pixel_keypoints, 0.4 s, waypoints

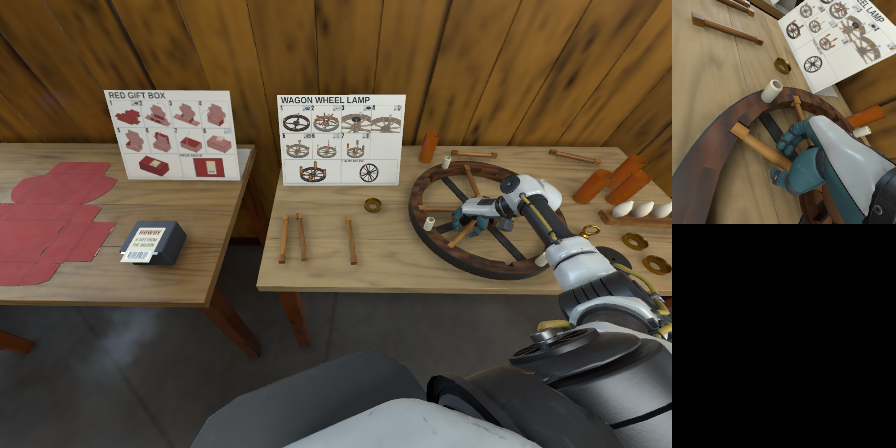R 393 18 832, 3 64 77, -71 -53 47, 28, tips 15 26 125, 24 68 125, 7 68 126, -10 41 61, -22 39 56. Base. Camera 1503, 0 -62 -78

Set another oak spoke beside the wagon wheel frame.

R643456477637506478619491483t500499500i500500500m500500500r500499505l500499504 B500500500
